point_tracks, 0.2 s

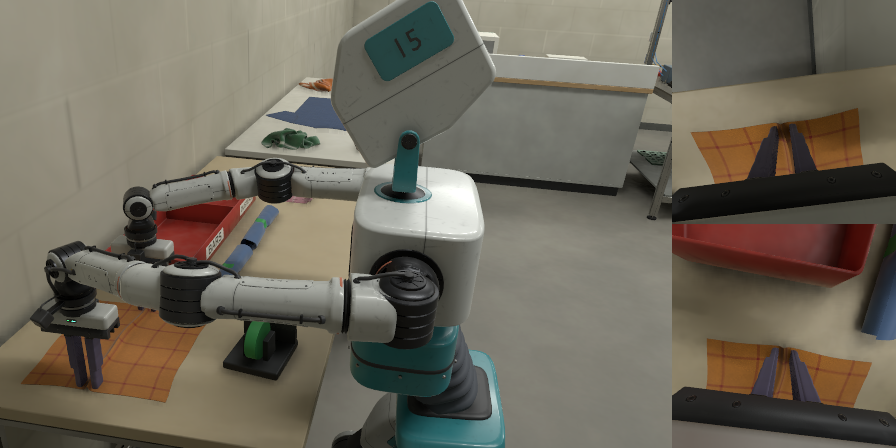R -443 190 1345, -5 91 42, 99 10 -9, 20. L -477 300 1101, -5 91 42, -99 -10 9, 20. Base. Camera 770, 5 -91 -42
0: (142.8, 258.6, 1.294)
1: (139.0, 302.3, 1.347)
2: (155.5, 304.3, 1.343)
10: (80.1, 326.8, 1.051)
11: (78.5, 377.0, 1.103)
12: (98.2, 379.7, 1.099)
base: (0.000, 0.000, 0.000)

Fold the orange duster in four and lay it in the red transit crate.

0: (142.4, 259.3, 1.295)
1: (139.9, 303.2, 1.347)
2: (154.0, 304.8, 1.344)
10: (80.3, 327.7, 1.052)
11: (80.1, 378.0, 1.103)
12: (96.9, 380.3, 1.100)
